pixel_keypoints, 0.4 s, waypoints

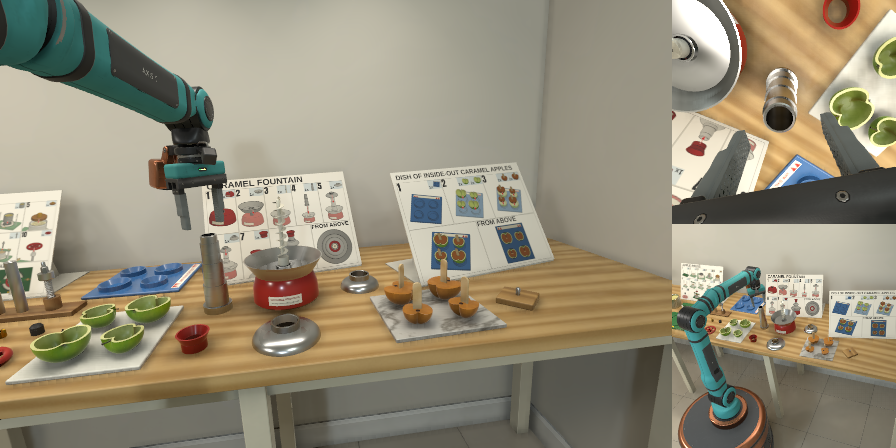R -281 -8 730, 6 97 22, -59 21 -78, 69. Base. Camera 337, -6 -98 -21

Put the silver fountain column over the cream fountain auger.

R361413503385493499351505506 B500500500
